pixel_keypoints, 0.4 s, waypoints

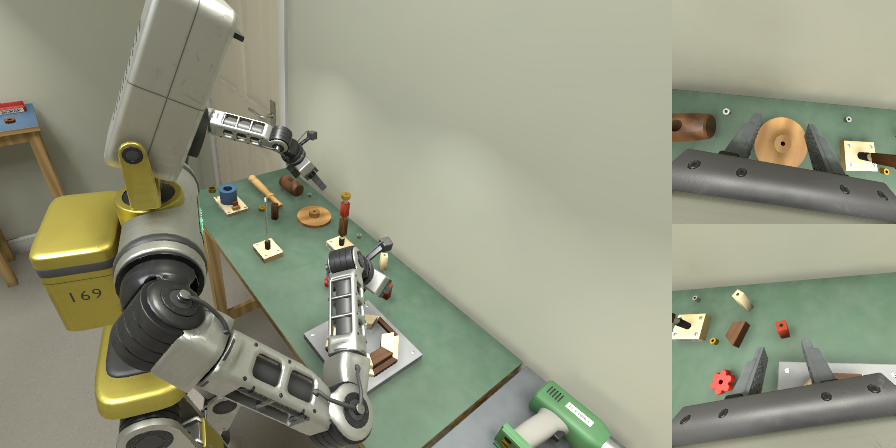R 102 147 972, 40 33 86, 74 44 -51, 46. L -60 -140 1279, 48 50 72, 47 55 -69, 58. Base. Camera 780, 7 -81 -59

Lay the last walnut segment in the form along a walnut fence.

R500525646519546615529568604 L461401500 B500500500
